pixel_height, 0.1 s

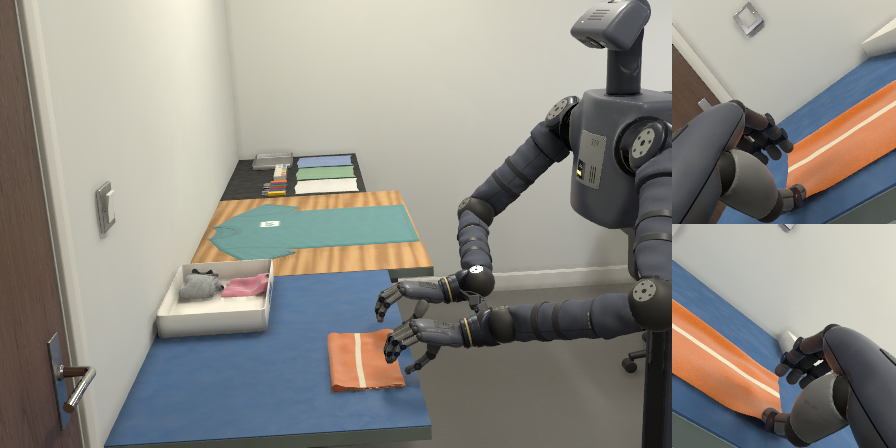R 84 704 1723, -66 75 -2, -75 -66 -7, 34, tips 15 22 124, 21 71 125, 4 71 125, -12 72 121, -28 74 109. L 91 705 1518, -66 75 3, 75 66 -3, 34, tips 15 -22 124, 21 -71 125, 4 -71 125, -13 -72 122, -27 -74 109. Base. Camera 748, -1 26 97, 100 6 0

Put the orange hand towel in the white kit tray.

R391321044497498501499t500499500i500500500m500500500r499500500l500500500 L402359045500499501499t500500500i500500500m500500500r500500500l500500500 B500500500
